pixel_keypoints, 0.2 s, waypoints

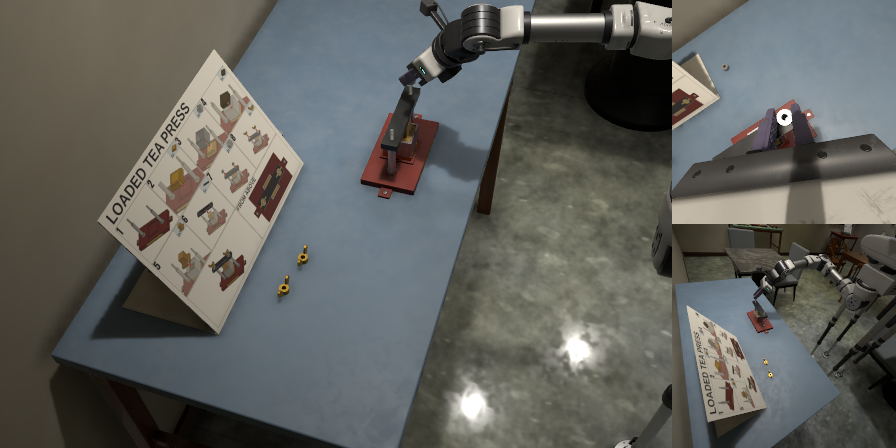R 145 -289 1460, -44 18 88, 65 -61 45, 21. Base. Camera 1127, -6 -62 -78

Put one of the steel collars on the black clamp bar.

R608242500570281503576273497
